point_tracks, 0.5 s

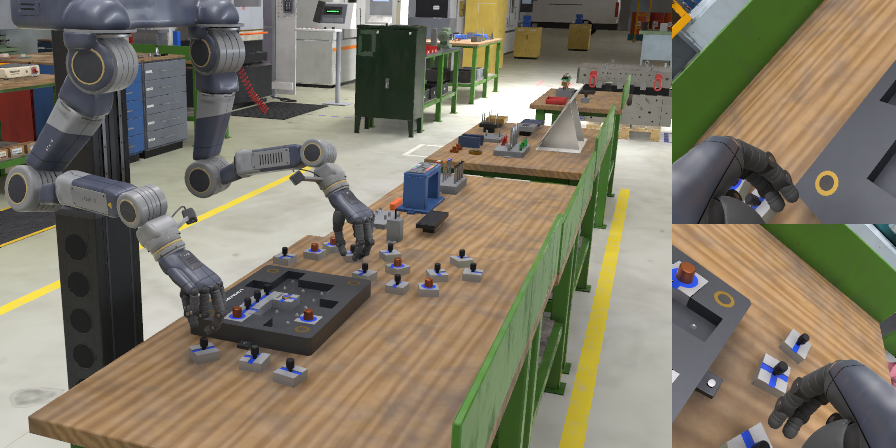R -241 179 1453, -2 96 27, 89 14 -43, 21, tips 15 29 124, 24 65 125, 6 65 125, -10 40 66, -22 39 60. L 33 63 1799, -2 97 25, -76 -18 63, 26, tips 15 -27 124, 24 -67 125, 7 -68 125, -10 -40 66, -22 -39 59. Base. Camera 640, 2 -96 -27
0: (200.0, 258.8, 1.421)
1: (192.3, 319.8, 1.462)
2: (211.2, 324.2, 1.444)
3: (0.015, 0.029, 0.124)
4: (0.024, 0.065, 0.125)
5: (0.006, 0.065, 0.125)
6: (-0.010, 0.040, 0.066)
7: (-0.022, 0.039, 0.060)
10: (350.8, 198.8, 1.769)
11: (341.8, 249.2, 1.813)
12: (357.6, 253.2, 1.784)
13: (0.015, -0.027, 0.124)
14: (0.024, -0.067, 0.125)
15: (0.007, -0.068, 0.125)
16: (-0.010, -0.040, 0.066)
17: (-0.022, -0.039, 0.059)
base: (0.000, 0.000, 0.000)

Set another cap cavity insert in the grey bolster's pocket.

0: (200.3, 259.0, 1.421)
1: (192.5, 320.0, 1.463)
2: (211.5, 324.4, 1.445)
4: (0.023, 0.065, 0.125)
7: (-0.021, 0.039, 0.060)
10: (390.5, 189.8, 1.866)
11: (379.0, 238.7, 1.903)
12: (398.3, 240.2, 1.893)
13: (0.015, -0.026, 0.124)
17: (-0.021, -0.039, 0.059)
